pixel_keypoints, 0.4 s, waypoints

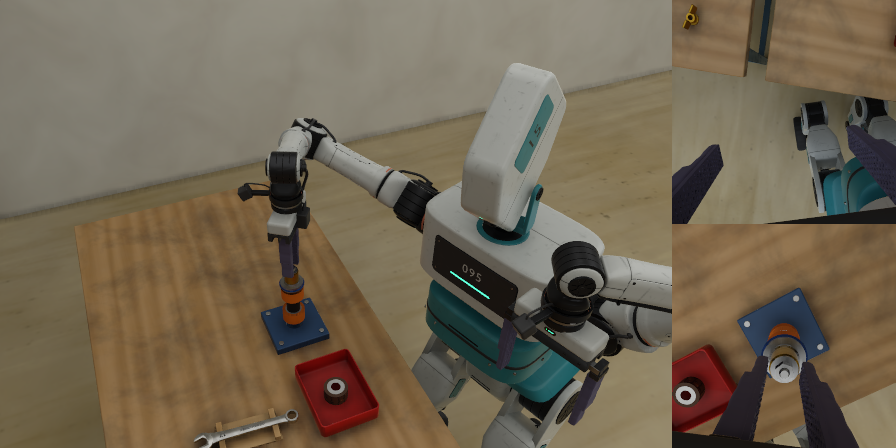R -100 91 1360, 0 78 63, 22 -61 76, 33. L 327 263 996, 0 78 63, -65 -48 59, 128. Base. Camera 1129, 0 -78 -63

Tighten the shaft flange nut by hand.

R451497500453572500455548500 L716667500 B500500500
